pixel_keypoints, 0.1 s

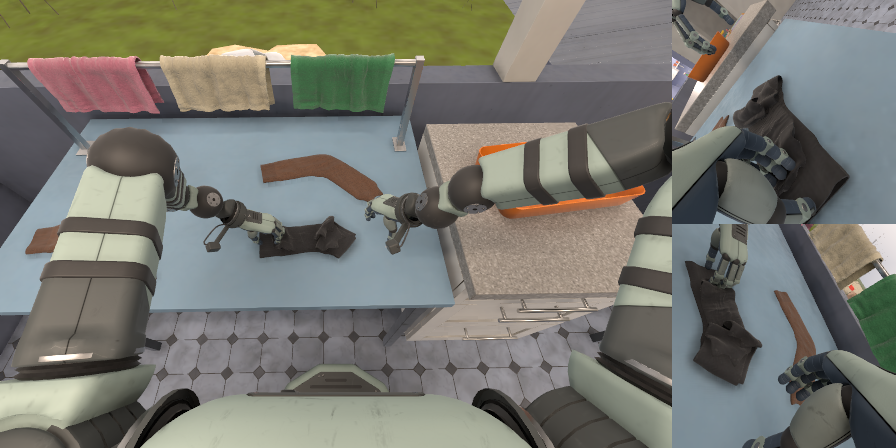R 102 7 650, 0 54 84, -57 -69 44, 60, tips 13 3 105, 18 75 106, 3 75 106, -10 76 102. L -182 45 754, 0 54 84, -99 13 -8, 30, tips 13 -18 105, 18 -61 106, 3 -61 105, -10 -62 102. Base. Head 0 57. Camera 1478, 0 -54 -84

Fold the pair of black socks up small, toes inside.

R551454500555523498531483503t500500500i500500500m500500500r500500500 L421487502421526502443522502t500500500m500500500r500500500 B500500500
